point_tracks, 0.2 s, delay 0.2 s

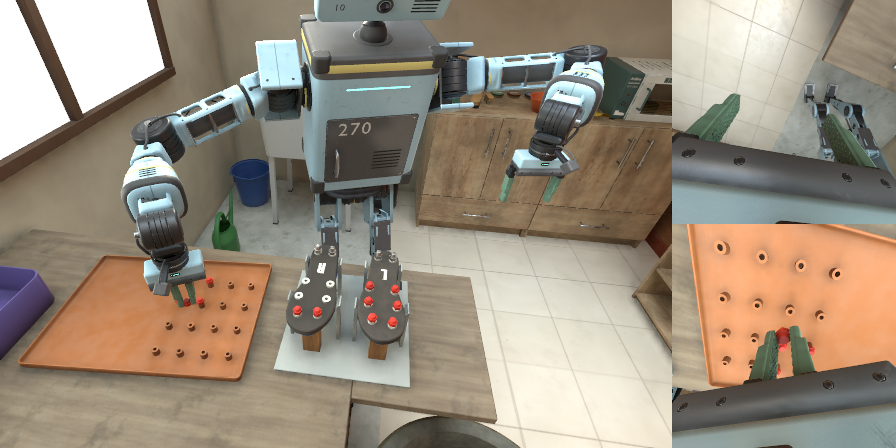R -338 171 833, -3 77 63, -94 20 -29, 16. L 483 -70 937, -1 78 62, -100 0 0, 100. Base. Camera 768, 1 -78 -62
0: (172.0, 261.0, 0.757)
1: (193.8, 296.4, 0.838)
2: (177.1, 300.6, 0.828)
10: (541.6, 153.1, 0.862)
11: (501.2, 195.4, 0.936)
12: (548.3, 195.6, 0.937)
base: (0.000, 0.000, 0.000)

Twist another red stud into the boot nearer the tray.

0: (192.6, 254.1, 0.743)
1: (208.7, 290.9, 0.824)
2: (200.0, 295.1, 0.814)
10: (541.7, 153.0, 0.862)
11: (501.3, 195.3, 0.936)
12: (548.4, 195.6, 0.937)
